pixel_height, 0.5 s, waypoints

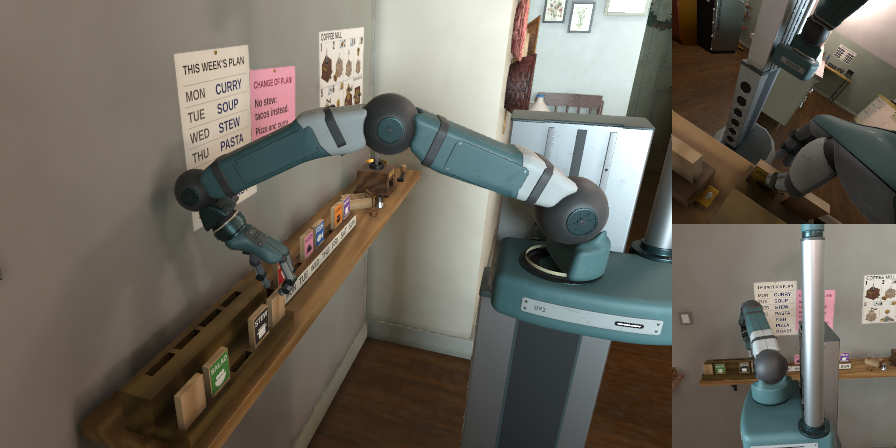R -117 497 875, 8 97 21, 93 0 -36, 22, tips 15 28 125, 21 65 125, 4 65 125. Base. Camera 607, 0 39 92, 100 0 0

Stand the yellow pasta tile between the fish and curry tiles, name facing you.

R275295082499499501489t500506499i500495500m500495500 B500500500
